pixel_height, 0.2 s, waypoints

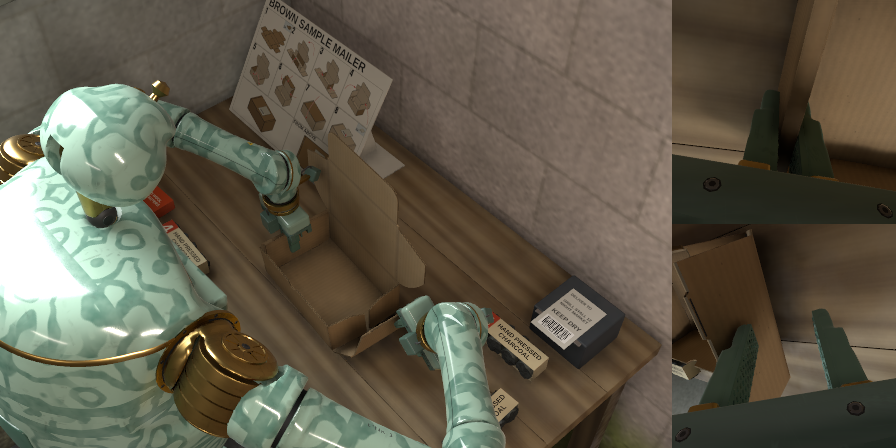R 82 1176 795, -28 82 50, 48 57 -67, 42. L -134 1235 1063, 6 100 5, 57 1 -82, 9. Base. Camera 1283, -3 74 67, 100 4 0

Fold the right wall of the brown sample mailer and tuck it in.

R395316121499500499501 L291242047500500500491 B500500500
